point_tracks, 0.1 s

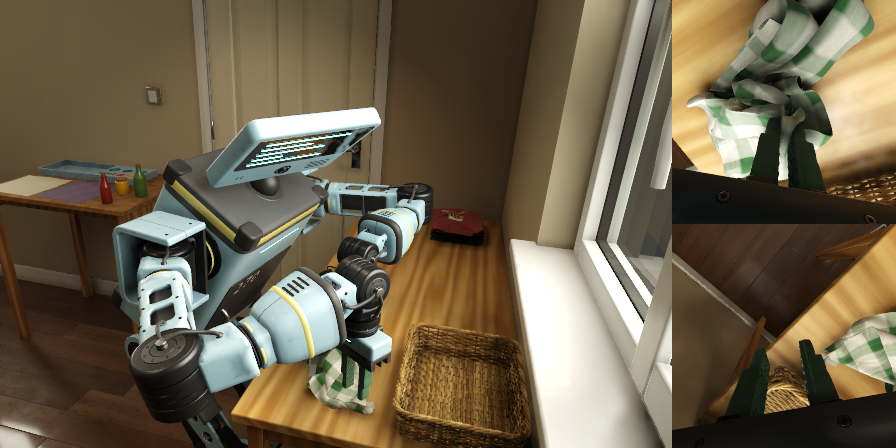R 35 286 856, -3 93 36, -66 -29 70, 29. L 26 267 1109, -11 96 26, 81 -6 58, 9. Base. Camera 1508, 3 -93 -37
0: (358.0, 327.1, 0.812)
1: (364.4, 392.5, 0.839)
2: (345.5, 377.9, 0.873)
10: (352.5, 291.0, 1.078)
11: (351.3, 338.1, 1.118)
12: (341.1, 340.6, 1.101)
base: (0.000, 0.000, 0.000)

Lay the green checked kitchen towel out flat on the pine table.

0: (358.1, 326.4, 0.816)
1: (364.7, 391.2, 0.843)
2: (345.5, 377.3, 0.876)
10: (352.9, 289.4, 1.083)
11: (350.4, 336.9, 1.120)
12: (341.8, 338.9, 1.106)
